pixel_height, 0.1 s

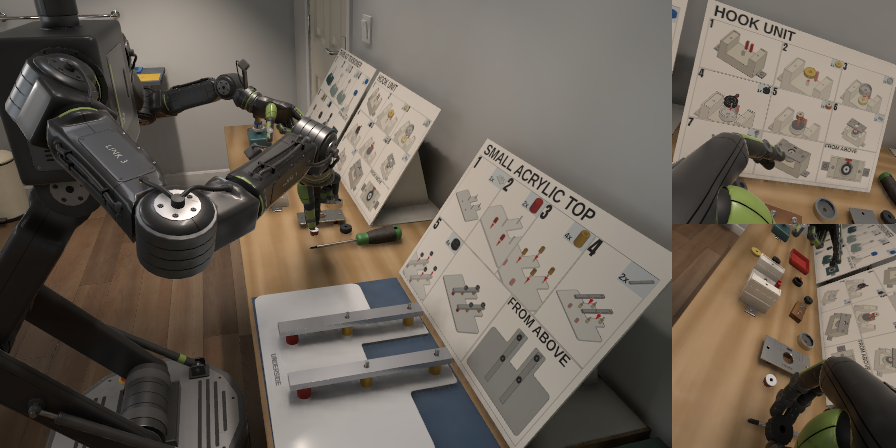R -48 454 876, 1 100 0, 3 0 100, 20, tips 14 30 124, 24 64 125, 7 65 125, -10 42 56, -22 41 51. L -115 397 1235, 35 58 -74, -90 -1 -44, 96, tips 15 12 123, 24 -105 124, 6 -106 125, -10 -40 66, -21 -39 60. Base. Camera 544, 0 47 88, 100 0 0

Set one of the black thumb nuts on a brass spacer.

R311219089500500500485t501519494i498491497m500489496r500500500l501499501 L290134147501500500500t500500500i499500500r500500500l500500500 B504473500
